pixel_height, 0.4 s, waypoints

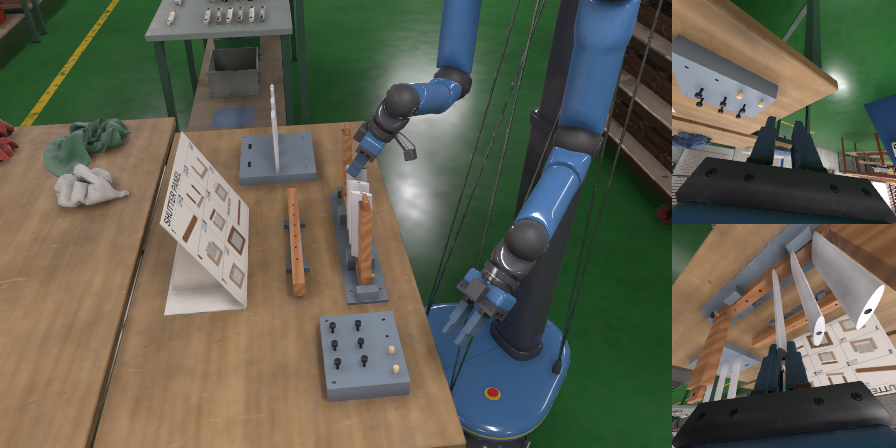R 31 737 1245, -47 87 17, -34 0 -94, 11. L 214 841 793, -57 75 -35, 52 0 -85, 24. Base. Camera 982, -1 59 81, 100 2 0

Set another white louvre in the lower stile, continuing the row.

R353171234500500500489 L455333141 B500500500
